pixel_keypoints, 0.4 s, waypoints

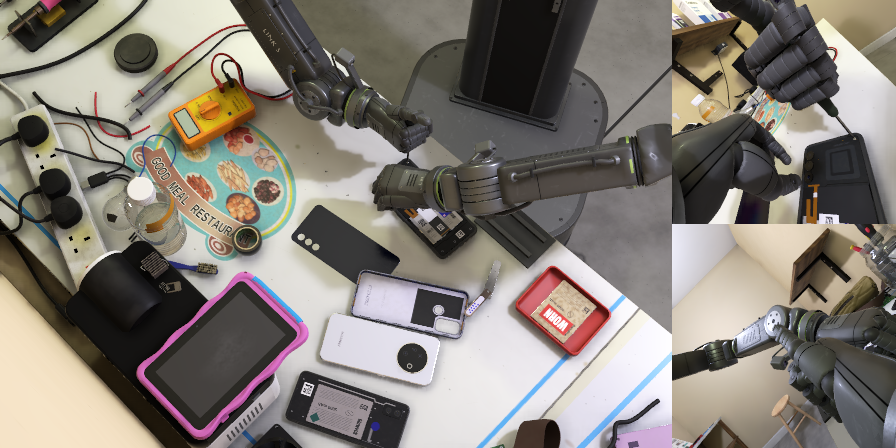R 160 -157 1418, 98 -18 -6, 12 84 -53, 0, tips 59 78 67, 19 36 49, 5 34 43, -10 33 39, -23 30 41. L 86 -43 1472, -16 32 93, 93 37 3, 6, tips 12 -26 105, 13 -52 105, 5 -37 62, -8 -34 56, -18 -33 50. Base. Camera 1380, -3 -39 -92

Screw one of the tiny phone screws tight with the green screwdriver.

R528341510610348497607364497t495503500i500501498m500502501r500502500l500501499 L574414500564462500546452500t500500499i500499500m500500501r500500501l500500500 B500500500
